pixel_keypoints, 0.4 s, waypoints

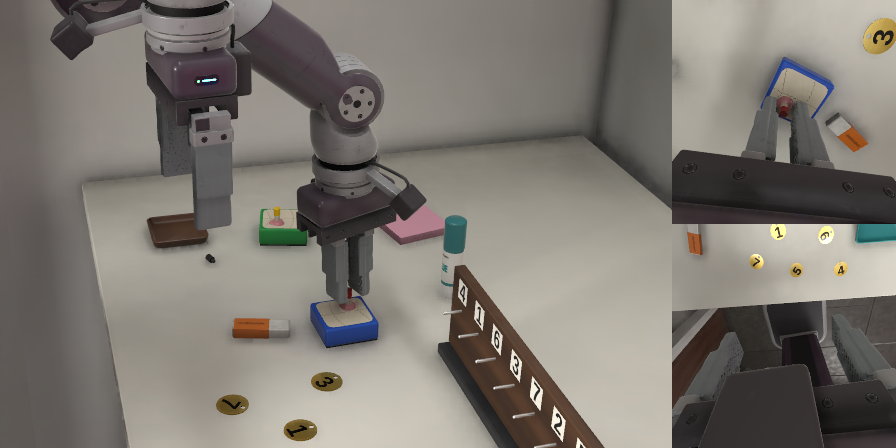R -116 -32 917, -2 89 46, 38 43 -82, 94. L 13 66 1212, 2 88 47, -83 28 -48, 18. Camera 667, 2 -89 -46

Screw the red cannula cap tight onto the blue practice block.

R353231500341401500378485500 L509441500510603494511575506
